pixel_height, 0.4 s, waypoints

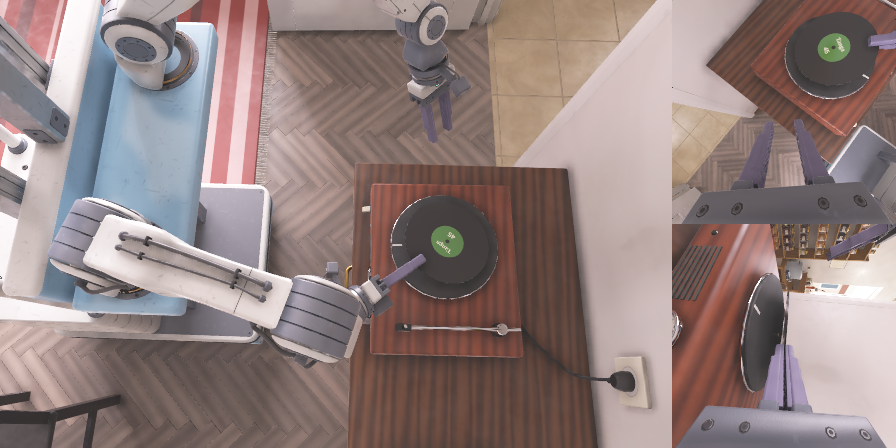R 154 930 194, 80 19 56, 16 -98 11, 1. L 200 866 447, 28 90 -33, -75 0 -66, 30. Camera 1045, -1 96 28, 100 1 0

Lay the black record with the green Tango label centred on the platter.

R417262109500500500499 L439129179
